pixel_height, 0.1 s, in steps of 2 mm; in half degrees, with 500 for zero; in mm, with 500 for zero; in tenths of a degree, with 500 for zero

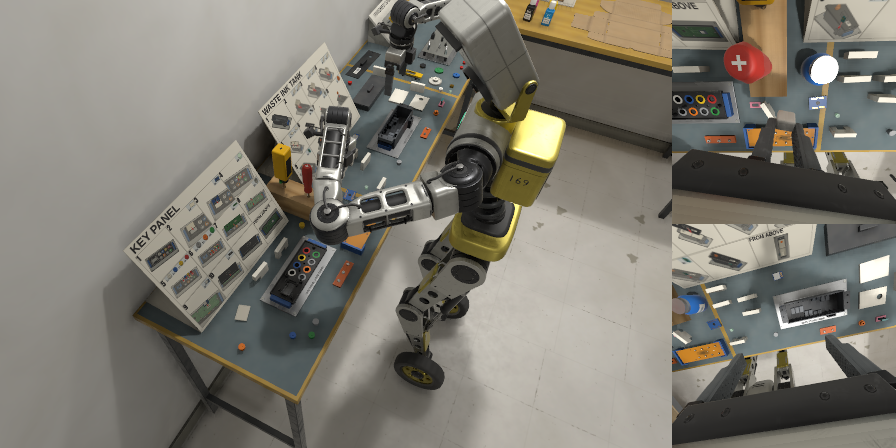R 197 827 1213, 0 100 0, 44 0 90, 110. L 18 951 921, 0 100 -1, 65 1 76, 23. Base. Camera 1960, 1 78 62, 100 -2 0

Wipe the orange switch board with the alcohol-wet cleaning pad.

R395080566500500500500 L331163504501516499494 B500500500
